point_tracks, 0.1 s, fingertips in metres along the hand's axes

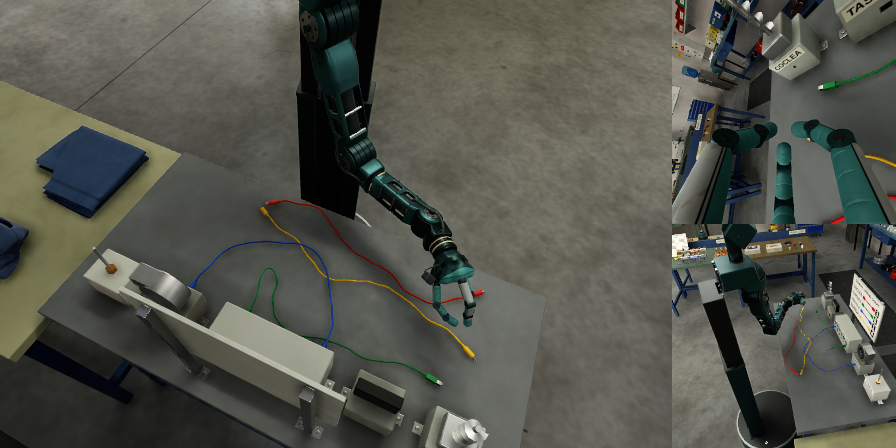R 292 218 948, 23 97 0, -20 5 98, 20, tips 0 -18 153, 16 9 153, -16 9 153. Base. Camera 1032, 5 -55 -83
0: (449.6, 267.0, 0.948)
1: (466.2, 319.2, 0.928)
2: (457.3, 316.2, 0.967)
3 thumb: (0.000, -0.018, 0.153)
4 index: (0.016, 0.009, 0.153)
5 middle: (-0.016, 0.009, 0.153)
base: (0.000, 0.000, 0.000)

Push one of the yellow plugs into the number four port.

0: (456.4, 266.4, 0.944)
1: (475.8, 317.8, 0.926)
2: (466.2, 314.9, 0.966)
4 index: (0.016, 0.009, 0.152)
5 middle: (-0.016, 0.010, 0.153)
